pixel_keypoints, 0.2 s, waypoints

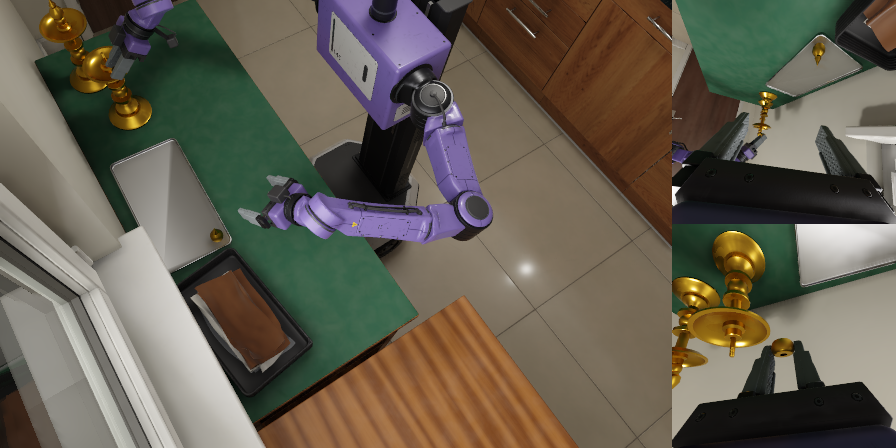R -543 -382 1296, -62 57 54, 46 82 -34, 28. L -174 -60 1195, -70 -21 68, -57 74 -37, 93. Base. Camera 1335, 7 -41 -91

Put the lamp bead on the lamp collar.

R288191503266235504269253506 L457474500 B500500500
